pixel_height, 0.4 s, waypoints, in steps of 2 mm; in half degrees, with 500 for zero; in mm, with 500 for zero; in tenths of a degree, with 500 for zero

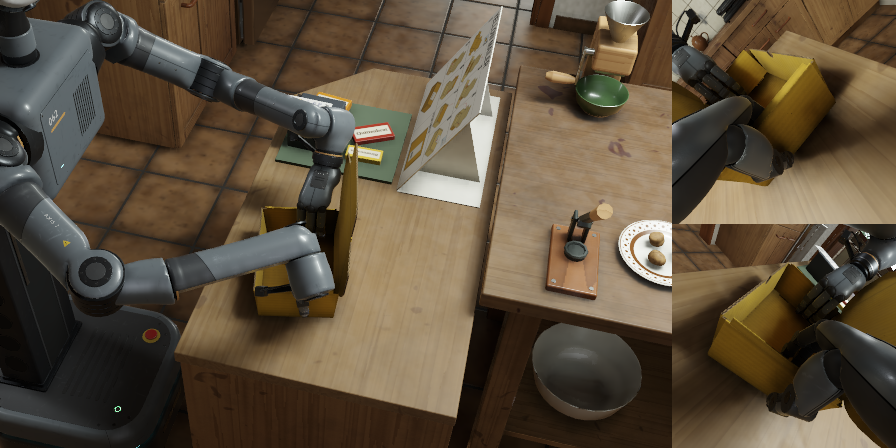R -6 1338 1090, 3 100 1, 0 -1 100, 41, tips 17 22 124, 27 81 125, 6 80 124, -15 76 121. L 3 1357 1321, 4 100 -3, 31 2 95, 8, tips 17 -45 121, 26 -73 127, 6 -66 128, -14 -65 122. Base. Camera 2179, 3 72 70, 100 -4 0

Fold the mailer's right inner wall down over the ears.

R306304418495501501495t500505500i500500500m500501500r500499500 L311223410501500500498t500498499i500499500m500501500r500500500 B500500500
